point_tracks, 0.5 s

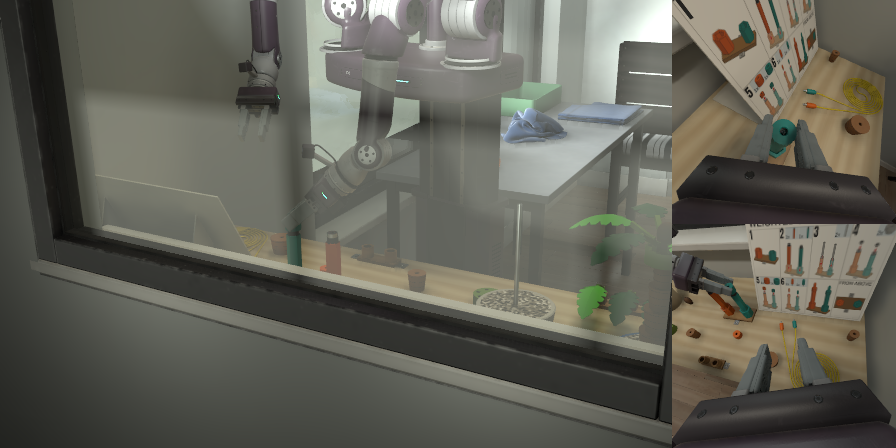R -198 -210 2045, -12 88 -45, -98 -3 20, 38. L -89 -10 1787, -72 58 39, 22 -34 92, 32. Base. Camera 766, -3 -94 -34
0: (258.9, 91.8, 2.099)
1: (262.6, 133.7, 2.039)
2: (238.9, 133.5, 2.051)
10: (333.5, 183.4, 1.740)
11: (294.7, 214.1, 1.810)
12: (288.0, 222.7, 1.763)
base: (0.000, 0.000, 0.000)

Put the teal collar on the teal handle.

0: (258.9, 91.8, 2.099)
1: (262.6, 133.7, 2.039)
2: (238.9, 133.4, 2.051)
10: (333.8, 186.1, 1.742)
11: (294.5, 217.6, 1.807)
12: (289.2, 224.5, 1.769)
